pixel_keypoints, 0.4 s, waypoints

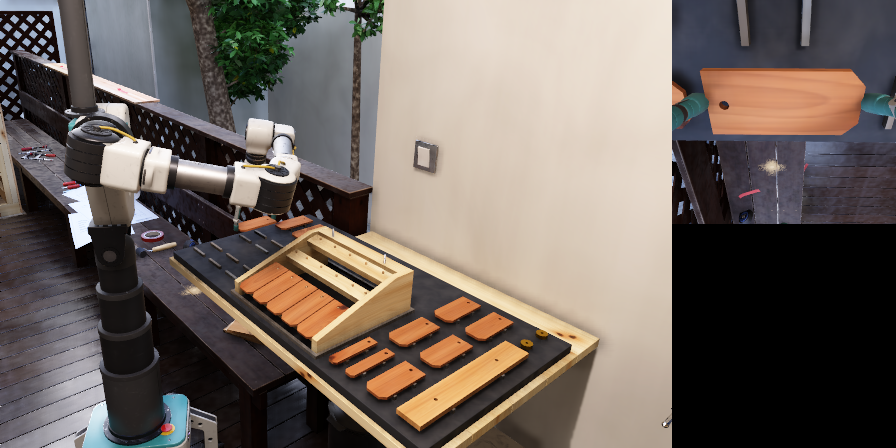R -275 -26 1735, -19 80 57, -97 -6 -23, 147, tips 0 -77 200, 67 39 199, -75 43 199. Base. Camera 764, 3 -92 -39

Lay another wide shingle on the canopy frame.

R426441410450491415398492418t500507501i492490501m500500500 B500500500
